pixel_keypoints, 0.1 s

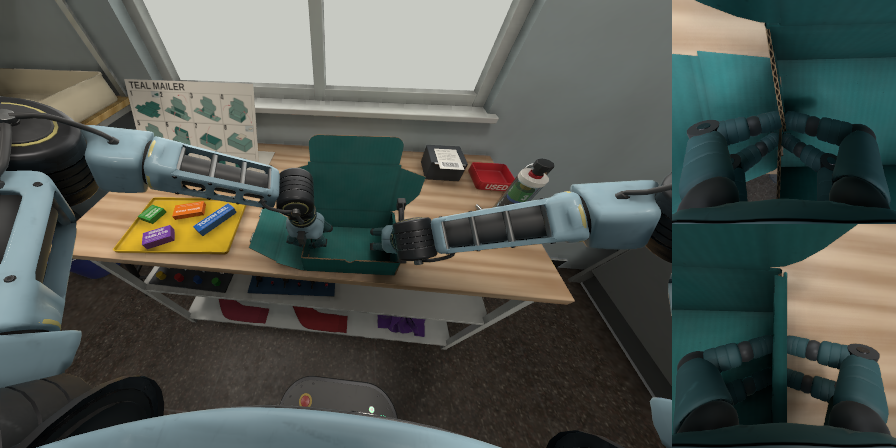R 156 41 611, 9 7 99, 100 -1 -9, 3, tips 19 -14 108, 19 6 107, -19 4 105, -19 -16 107. L -68 42 599, 2 44 90, 100 7 -6, 0, tips 19 6 108, 19 -7 108, -19 -11 126, -19 3 124. Base. Head 6 50. Camera 520, 0 -64 -77

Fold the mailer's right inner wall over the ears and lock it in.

R565523496552520497557520499t500509493i500488491m500491493r500507495 L467492507478523505470522505t500493495i500513488m500508497r500494497 B500500500
